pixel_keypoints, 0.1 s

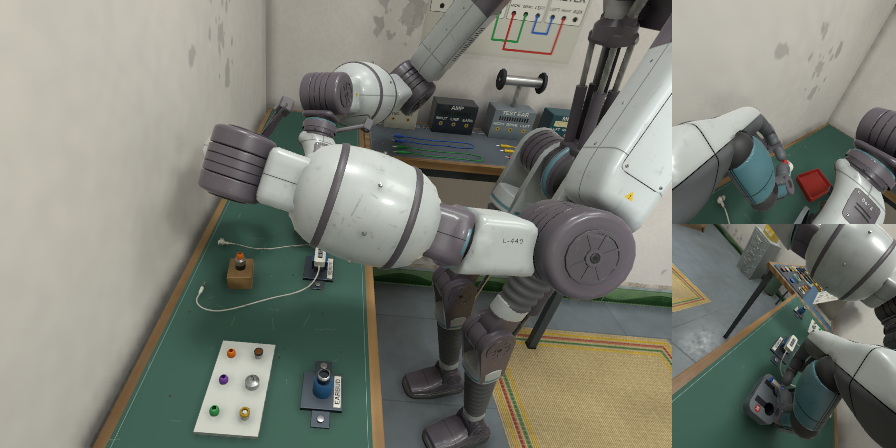R -55 -4 821, -29 80 52, 7 57 -82, 2, tips 24 39 134, 28 67 135, 9 54 85. L -138 -108 759, 32 15 94, 84 42 -35, 0, tips 25 -44 133, 28 -68 136, 8 -55 80. Camera 489, 9 -83 -55

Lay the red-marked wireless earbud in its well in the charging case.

R488422505471496502472503508t500503498i501497498m500500500 L387379500430415499419407501t501496498i501504498m500501500
